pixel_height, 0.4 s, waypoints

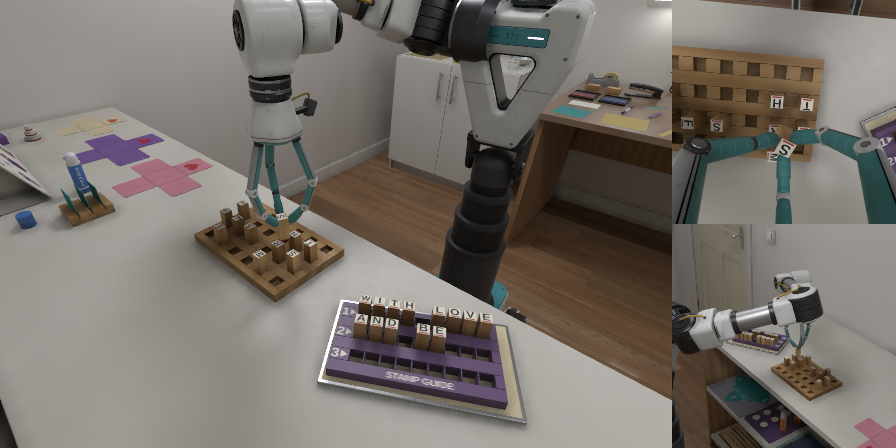R -93 358 556, 0 100 0, 37 0 -93, 16, tips 0 -13 199, 14 7 199, -14 7 199. Base. Camera 477, 0 56 83, 100 0 0

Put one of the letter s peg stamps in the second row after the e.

R316232119499563500485t500502499i495498498m506498499
